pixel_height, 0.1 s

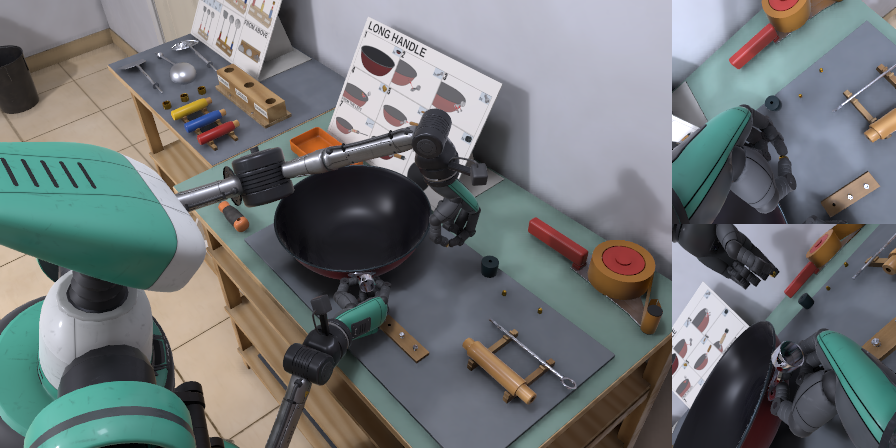R -23 878 798, -8 14 99, 99 13 6, 0, tips 18 35 106, 19 55 108, 7 44 67, -10 41 60, -21 40 55. L 126 809 795, -33 88 -35, -77 -46 -43, 0, tips 17 -36 106, 19 -55 108, 7 -45 65, -10 -42 58, -22 -41 53. Base. Camera 952, -5 68 73, 100 8 0

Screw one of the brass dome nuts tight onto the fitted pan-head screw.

R361276073t500502499i501497498m500499499r500500500l500501500 L427238155492471520500t501497498i501503498m500500500r500500500l500500500 B500500500
